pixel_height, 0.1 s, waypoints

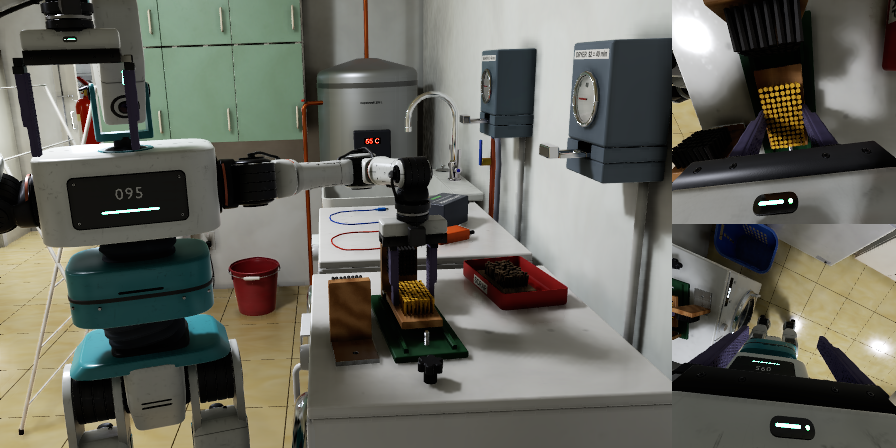R -380 106 912, 0 100 0, -96 0 -28, 128. L 143 467 1159, 0 100 0, 99 0 11, 61. Base. Camera 533, -1 26 97, 100 3 0

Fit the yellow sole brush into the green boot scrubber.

R086144427 L412297063500500500489 B500500500
